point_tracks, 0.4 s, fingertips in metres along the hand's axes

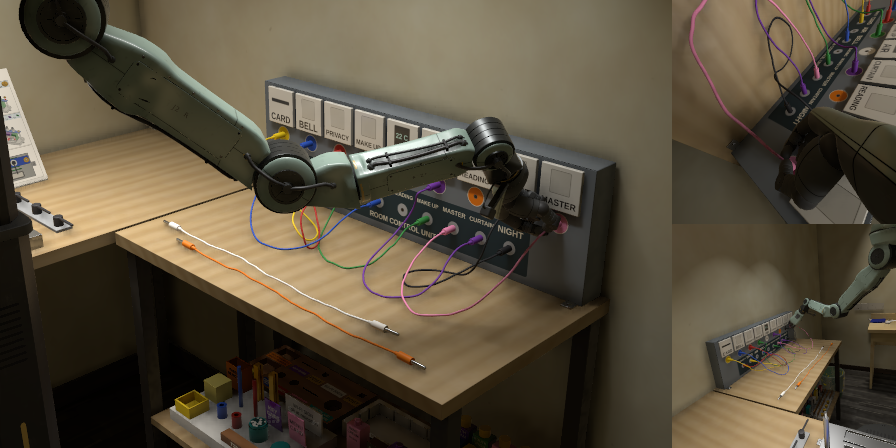R 392 12 1679, 83 51 24, -32 8 94, 0, tips 20 47 128, 25 66 132, 8 53 83, -13 49 73. Camera 1620, 0 -92 -39
0: (498.3, 195.8, 1.651)
1: (553.0, 229.4, 1.669)
2: (547.1, 230.3, 1.688)
3 thumb: (0.020, 0.047, 0.128)
4 index: (0.025, 0.066, 0.132)
5 middle: (0.008, 0.053, 0.083)
6 ring: (-0.013, 0.049, 0.073)

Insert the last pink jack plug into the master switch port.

0: (500.2, 196.0, 1.656)
1: (556.5, 226.3, 1.675)
2: (550.6, 227.0, 1.695)
3 thumb: (0.022, 0.050, 0.127)
4 index: (0.026, 0.061, 0.129)
5 middle: (0.008, 0.053, 0.084)
6 ring: (-0.013, 0.049, 0.075)
